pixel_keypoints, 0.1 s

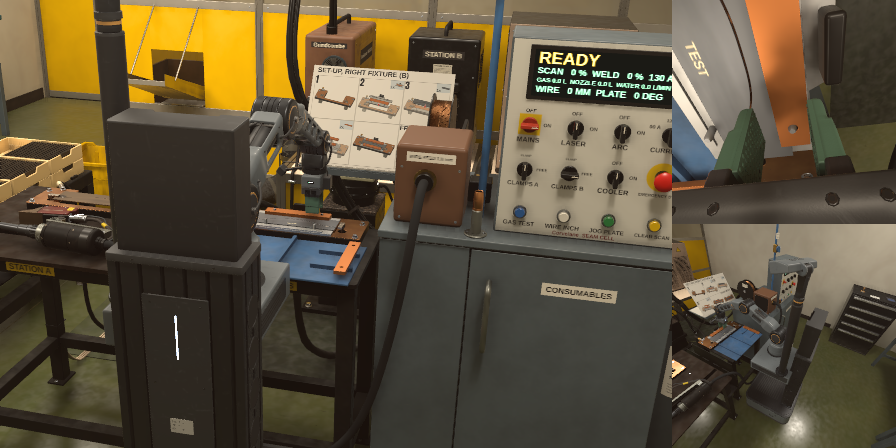R -62 -51 2267, -2 93 38, 19 -37 91, 38. Base. Camera 870, 2 -93 -37

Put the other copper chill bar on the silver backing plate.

R483410482482479477482464488 B500500500
